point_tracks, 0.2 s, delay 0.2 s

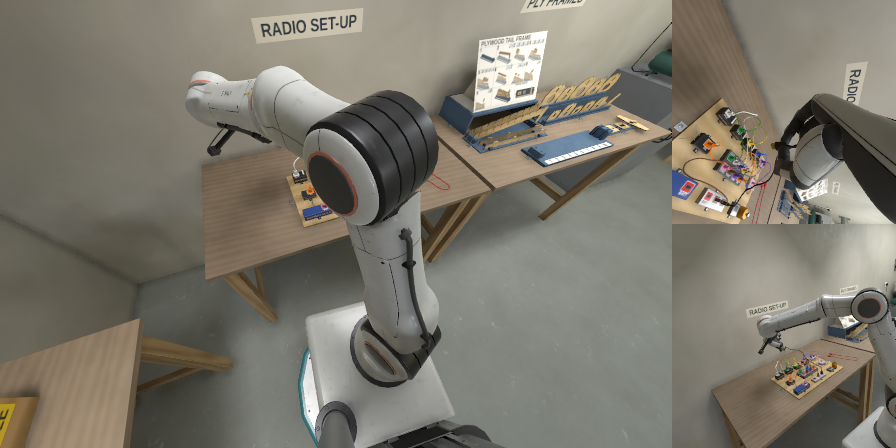R -147 -273 725, 63 25 74, -34 -76 55, 0, tips 23 54 155, 26 79 158, 9 64 89, -14 61 80, -31 60 72. Base. Camera 714, 0 -58 -81
0: (256.5, 116.5, 0.637)
1: (290.2, 140.3, 0.720)
2: (288.8, 136.8, 0.731)
3: (0.023, 0.054, 0.155)
4: (0.026, 0.079, 0.158)
5: (0.009, 0.064, 0.089)
6: (-0.014, 0.061, 0.080)
7: (-0.031, 0.060, 0.072)
base: (0.000, 0.000, 0.000)

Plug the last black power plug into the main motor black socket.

0: (279.0, 112.4, 0.648)
1: (309.9, 136.2, 0.730)
2: (308.2, 132.8, 0.741)
3: (0.028, 0.078, 0.142)
4: (0.031, 0.056, 0.143)
7: (-0.031, 0.059, 0.072)
